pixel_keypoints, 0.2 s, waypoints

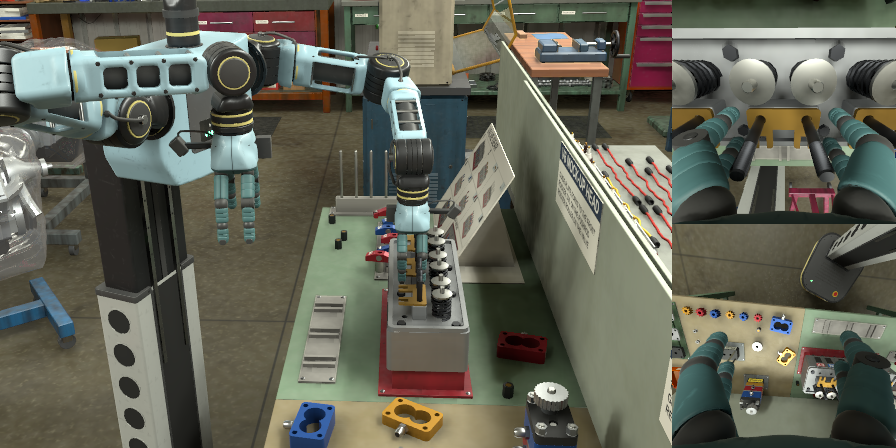R -143 -11 1123, 2 92 40, -3 -40 92, 112, tips 19 -66 131, 19 66 131, -19 66 131, -19 -66 131. L 148 78 1477, 3 91 40, -9 40 -91, 91, tips 18 54 131, 19 -53 131, -19 -53 131, -19 53 131. Base. Camera 831, -2 -92 -40

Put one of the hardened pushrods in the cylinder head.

R398372500t500500500i500500500m500500500r500500500 L575449491574554493574518490t500501500i500500500m500500500r500500500 B500500500
